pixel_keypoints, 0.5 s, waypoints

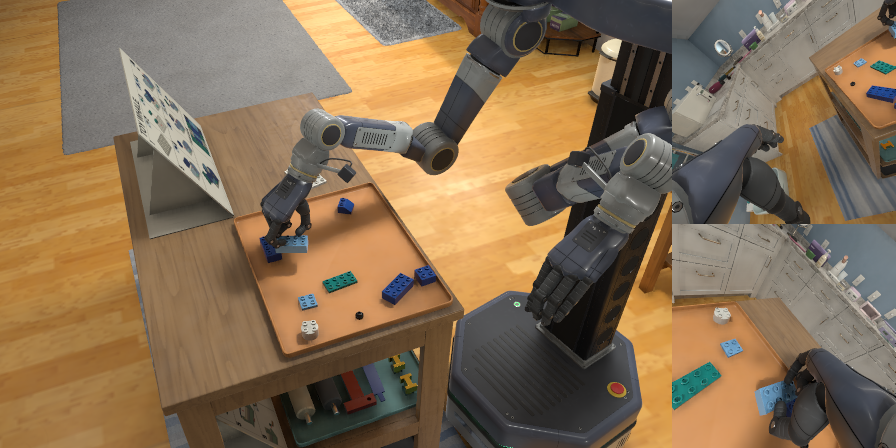R -93 34 1275, 4 76 65, -75 45 -48, 16, tips 17 25 107, 18 67 108, 7 45 63, -10 42 56, -22 42 51. L 351 106 983, 5 75 66, 85 -38 38, 96, tips 15 12 123, 21 -106 124, 4 -106 125, -13 -107 122, -28 -104 102. Camera 920, -5 -75 -65

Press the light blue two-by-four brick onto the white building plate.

R460378605468445593460447605t500505498i501493497m500500500r500499500l501499501 L738515500t500500500
